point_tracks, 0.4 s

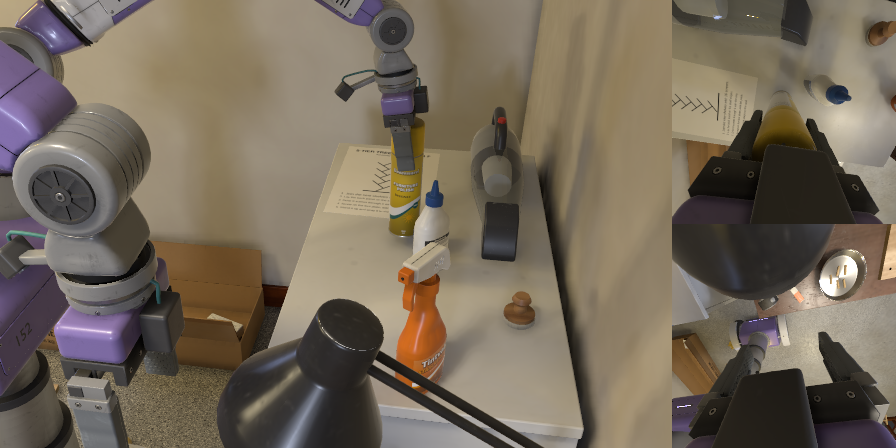R -165 151 579, 0 84 54, -16 53 -83, 94. L 122 -119 1189, 18 84 51, -15 53 -83, 60. Camera 1572, 0 -84 -54
0: (112.0, 290.7, 0.514)
1: (162.0, 357.2, 0.626)
2: (108.0, 460.6, 0.531)
10: (397.0, 87.1, 1.128)
11: (404.7, 164.0, 1.156)
12: (407.9, 143.0, 1.222)

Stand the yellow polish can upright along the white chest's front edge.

0: (111.5, 290.8, 0.514)
1: (161.7, 357.2, 0.626)
2: (107.6, 460.7, 0.531)
10: (347.3, 97.4, 1.091)
11: (356.7, 175.2, 1.123)
12: (362.0, 155.6, 1.181)
